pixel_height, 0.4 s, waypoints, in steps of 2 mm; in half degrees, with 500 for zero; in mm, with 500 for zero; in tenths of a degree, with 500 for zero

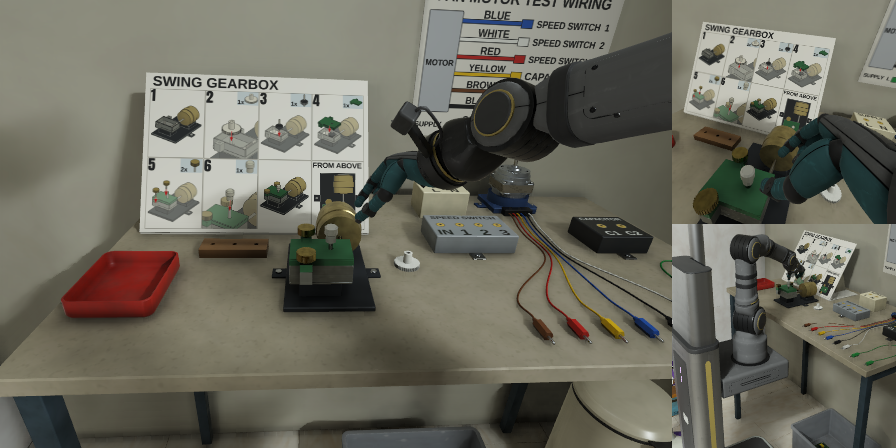R 42 193 466, -62 78 4, 2 -3 100, 19, tips 12 18 105, 13 61 105, 5 37 62. Base. Camera 1179, 2 42 91, 100 -4 0

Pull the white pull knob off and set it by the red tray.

R333228477501508503499t500500500i500500500m500500500 B500500500
